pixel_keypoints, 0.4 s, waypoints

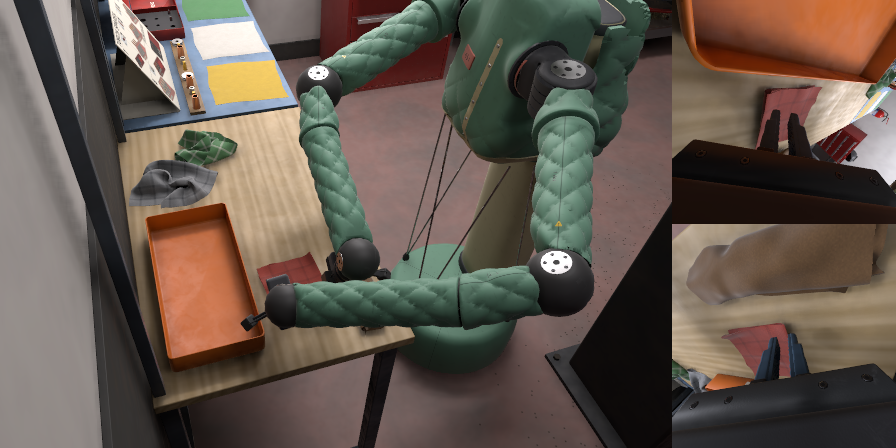R -9 158 1384, -27 41 87, 22 91 -36, 13. L -128 173 1354, -15 6 99, -28 -96 2, 13. Base. Camera 2011, 5 -69 -72

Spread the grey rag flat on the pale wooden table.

R510571498494587498498607497 L448617494442601495446622495 B500500500
